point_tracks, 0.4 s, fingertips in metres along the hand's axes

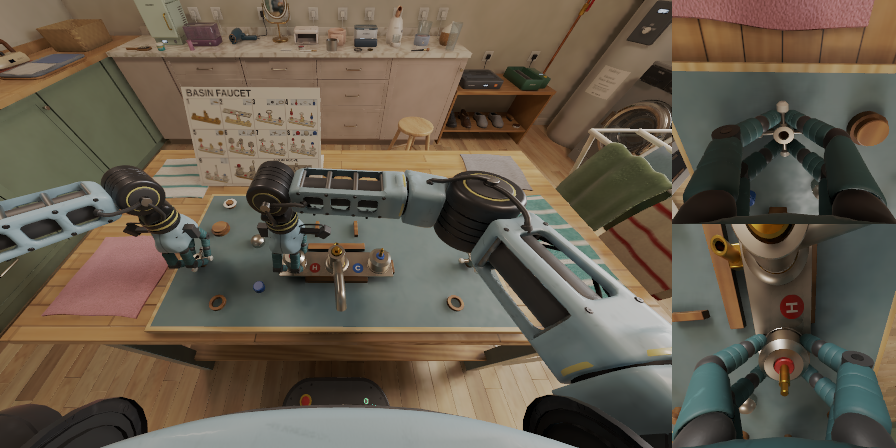R -100 81 532, 1 63 78, -7 78 -62, 32, tips 19 -25 130, 19 24 130, -19 24 130, -19 -24 130. L -338 82 547, 0 62 78, 0 -78 62, 2, tips 18 8 131, 19 -10 131, -19 -8 130, -19 10 130. Base. Head 0 51. Camera 534, 0 -63 -78
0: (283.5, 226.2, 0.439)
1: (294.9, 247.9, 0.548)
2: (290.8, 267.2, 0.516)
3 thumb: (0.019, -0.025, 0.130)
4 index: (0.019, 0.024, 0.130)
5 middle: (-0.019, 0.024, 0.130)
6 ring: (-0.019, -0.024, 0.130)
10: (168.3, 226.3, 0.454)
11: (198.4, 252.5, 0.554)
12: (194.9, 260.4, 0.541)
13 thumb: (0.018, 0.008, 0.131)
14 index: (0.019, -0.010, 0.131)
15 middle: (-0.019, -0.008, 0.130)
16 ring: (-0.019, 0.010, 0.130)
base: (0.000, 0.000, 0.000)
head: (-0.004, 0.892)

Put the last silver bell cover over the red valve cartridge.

0: (283.3, 220.8, 0.425)
1: (295.6, 241.5, 0.540)
2: (290.2, 266.8, 0.498)
3 thumb: (0.019, -0.033, 0.130)
4 index: (0.019, 0.033, 0.131)
5 middle: (-0.019, 0.032, 0.130)
6 ring: (-0.019, -0.032, 0.131)
10: (176.0, 215.9, 0.427)
11: (206.0, 245.8, 0.527)
12: (202.8, 253.2, 0.514)
13 thumb: (0.018, -0.006, 0.125)
14 index: (0.019, 0.010, 0.120)
15 middle: (-0.019, 0.010, 0.121)
16 ring: (-0.019, -0.008, 0.121)
